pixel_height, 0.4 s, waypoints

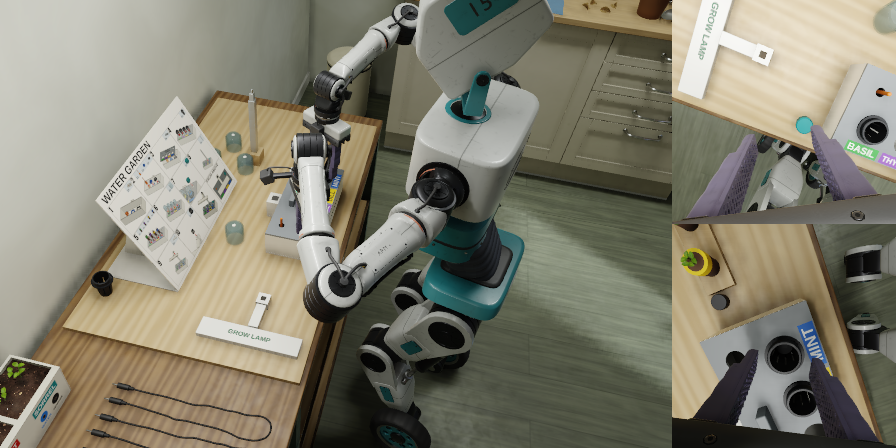R 29 1022 1224, 0 100 0, 73 0 -68, 58. L -10 957 892, 0 100 0, -30 0 96, 61. Base. Camera 1148, 4 71 70, 100 -6 0

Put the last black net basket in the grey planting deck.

R323165133500500500500 L305238190
